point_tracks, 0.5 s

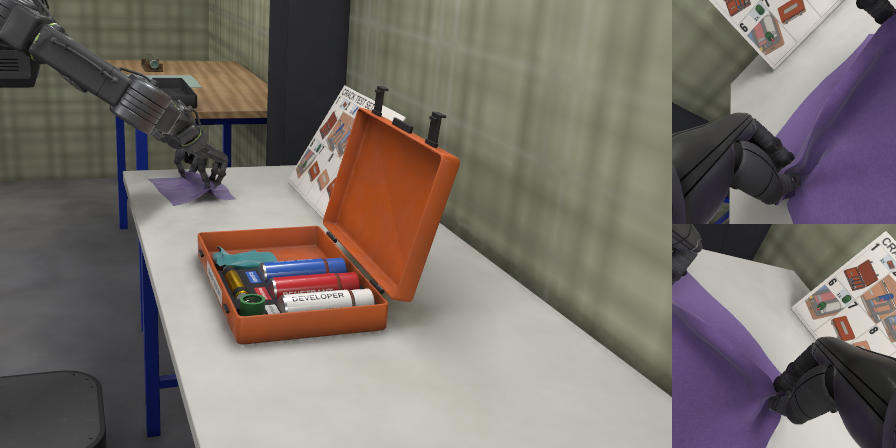R -308 -102 2015, -3 94 33, 83 -16 54, 0, tips 12 27 104, 19 36 103, 5 38 105, -9 36 47, -18 35 42. L -395 -131 2174, -3 95 32, -95 6 -29, 0, tips 13 -25 103, 19 -35 103, 5 -35 103, -8 -34 48, -18 -34 43. Base. Camera 607, 5 -95 -32
0: (210.8, 135.4, 1.975)
1: (208.2, 182.9, 2.010)
2: (215.4, 181.8, 2.020)
3: (0.012, 0.027, 0.104)
4: (0.019, 0.036, 0.103)
5: (0.005, 0.038, 0.105)
6: (-0.009, 0.036, 0.047)
7: (-0.018, 0.035, 0.042)
10: (187.7, 130.8, 2.135)
11: (185.0, 174.6, 2.171)
12: (192.5, 174.3, 2.176)
13: (0.013, -0.025, 0.103)
14: (0.019, -0.035, 0.103)
15: (0.005, -0.035, 0.103)
16: (-0.008, -0.034, 0.048)
17: (-0.018, -0.034, 0.043)
base: (0.000, 0.000, 0.000)

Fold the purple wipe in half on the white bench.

0: (210.9, 135.5, 1.975)
1: (208.3, 183.0, 2.010)
2: (215.5, 181.9, 2.020)
3: (0.015, 0.052, 0.094)
4: (0.015, 0.028, 0.099)
5: (0.003, 0.027, 0.098)
6: (-0.009, 0.036, 0.046)
7: (-0.018, 0.035, 0.043)
10: (187.5, 120.8, 2.126)
11: (185.0, 165.0, 2.162)
12: (192.5, 164.7, 2.168)
13: (0.015, -0.045, 0.096)
14: (0.016, -0.028, 0.099)
15: (0.003, -0.027, 0.098)
16: (-0.009, -0.035, 0.047)
17: (-0.018, -0.035, 0.043)
